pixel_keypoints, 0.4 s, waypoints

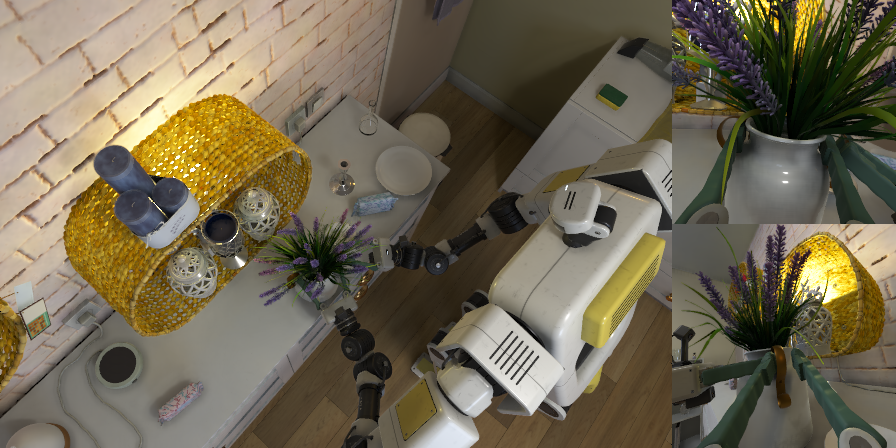R 26 86 1433, -87 -7 -49, -12 -93 35, 24. L -57 128 1407, -48 -85 23, 87 -43 24, 113. Camera 2285, 4 -39 -92

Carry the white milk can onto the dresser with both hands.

R551544516523563511518521522 L502625498503555499461588498
